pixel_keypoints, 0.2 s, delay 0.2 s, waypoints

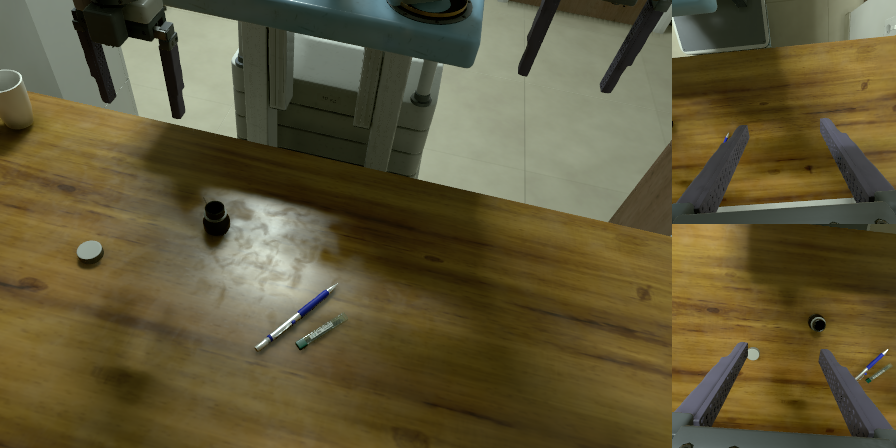R -238 -153 642, -9 63 77, 97 23 -8, 80. L 256 -168 578, -9 63 77, 97 23 -8, 80. Camera 1386, 9 -63 -77

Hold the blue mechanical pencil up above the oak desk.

L765138509738296515689287501
